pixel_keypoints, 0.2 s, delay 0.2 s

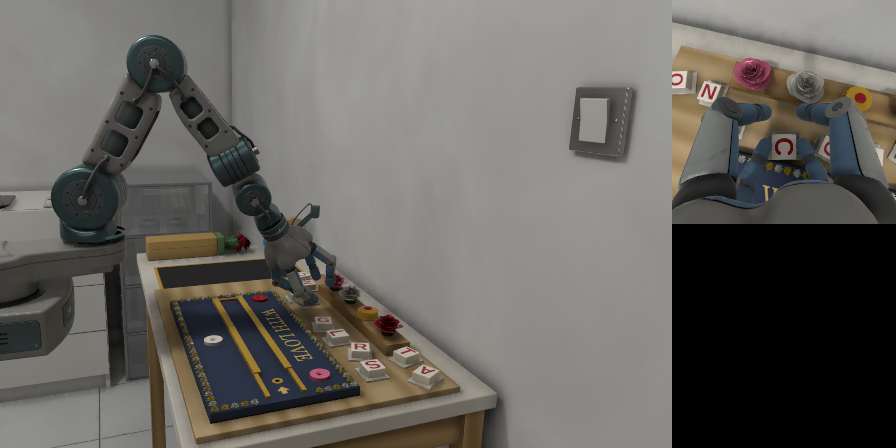R -49 134 1233, 44 74 51, -6 59 -81, 53, tips 0 -35 157, 36 0 157, 0 37 158, -37 0 158. Camera 484, 3 -97 -22

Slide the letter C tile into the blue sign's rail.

R449541400463584420474616424t500500500i500500500m500497499r503500499
